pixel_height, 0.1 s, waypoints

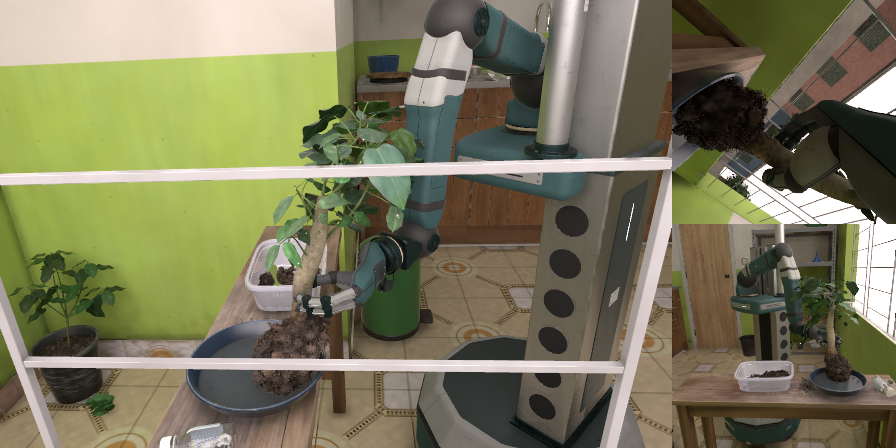R -65 365 616, -99 5 -10, 10 0 -100, 37, tips 15 21 124, 24 73 125, 7 73 125. Camera 509, -2 38 93, 100 4 0

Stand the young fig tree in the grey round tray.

R303292144501500501501t500499500i500501500
